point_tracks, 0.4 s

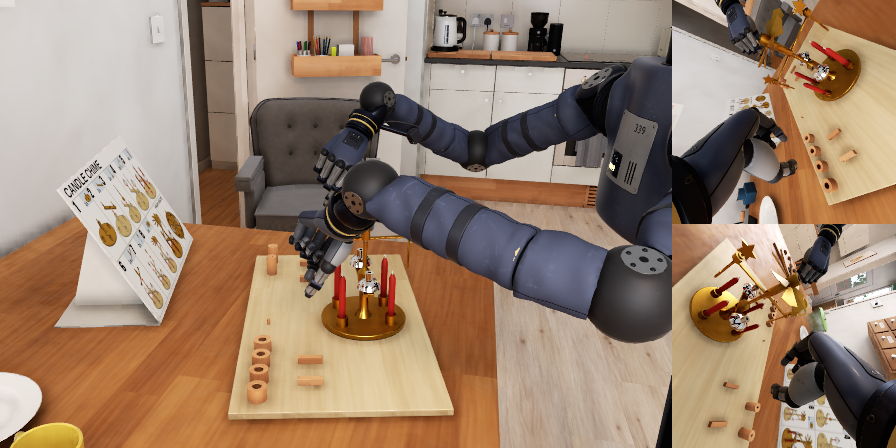R -10 -53 1267, -44 83 34, -21 28 -94, 19, tips 15 23 124, 15 71 125, 6 43 74, -10 40 66, -22 39 59. L -36 83 948, -44 83 34, 7 41 -91, 19, tips 15 -23 125, 15 -70 126, 7 -43 74, -10 -40 66, -21 -39 60. Base. Camera 592, 1 -94 -35
0: (357.5, 143.1, 1.226)
1: (332.2, 194.0, 1.286)
2: (328.0, 198.7, 1.249)
3: (0.015, 0.023, 0.124)
4: (0.015, 0.071, 0.125)
5: (0.006, 0.043, 0.074)
6: (-0.010, 0.040, 0.066)
7: (-0.022, 0.039, 0.059)
10: (346.7, 211.0, 0.907)
11: (310.9, 285.7, 0.930)
12: (309.9, 272.8, 0.965)
13: (0.015, -0.023, 0.125)
14: (0.015, -0.070, 0.126)
15: (0.007, -0.043, 0.074)
16: (-0.010, -0.040, 0.066)
17: (-0.021, -0.039, 0.060)
base: (0.000, 0.000, 0.000)

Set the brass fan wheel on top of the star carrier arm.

0: (346.6, 144.5, 1.283)
1: (321.7, 194.1, 1.337)
2: (319.4, 198.6, 1.299)
3: (0.015, 0.022, 0.124)
6: (-0.010, 0.041, 0.066)
7: (-0.021, 0.039, 0.059)
10: (346.8, 211.0, 0.906)
11: (311.0, 285.8, 0.930)
12: (310.0, 272.9, 0.965)
15: (0.006, -0.043, 0.074)
17: (-0.021, -0.039, 0.059)
